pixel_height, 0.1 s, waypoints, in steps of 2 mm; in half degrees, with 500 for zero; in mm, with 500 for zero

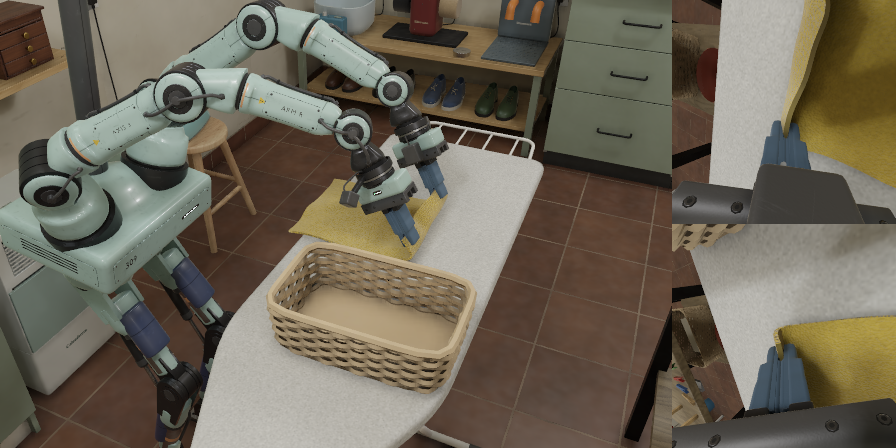R 124 709 961, 45 85 -28, -76 53 37, 3. L 197 709 1113, 39 84 -38, -77 53 37, 3. Camera 1632, -1 58 82, 100 2 0

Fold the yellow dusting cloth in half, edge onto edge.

R398216480500500501497 L428172481500500500497
